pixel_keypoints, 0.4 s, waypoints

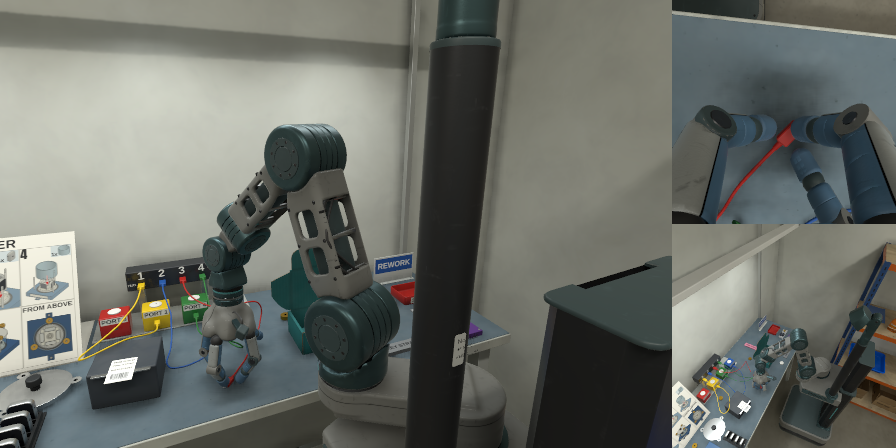R -221 311 817, -3 98 19, -96 -8 26, 25, tips 0 -22 158, 22 0 156, 0 22 158, -131 0 131. Base. Camera 543, 0 -96 -27

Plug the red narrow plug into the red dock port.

R392643496405726495383720498t500500500i503500501m500500500r500500500 B500500500
